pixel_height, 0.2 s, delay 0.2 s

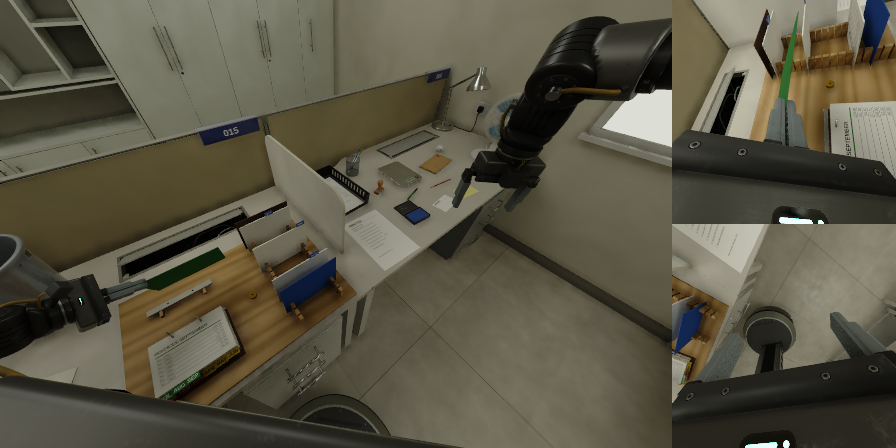R 347 348 399, 0 100 0, 99 0 -12, 110. L -510 532 289, 52 47 71, 53 47 -70, 1. Base. Camera 777, 0 72 69, 100 0 0

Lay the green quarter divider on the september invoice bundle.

R482203428 L133319219528501522499 B500500500
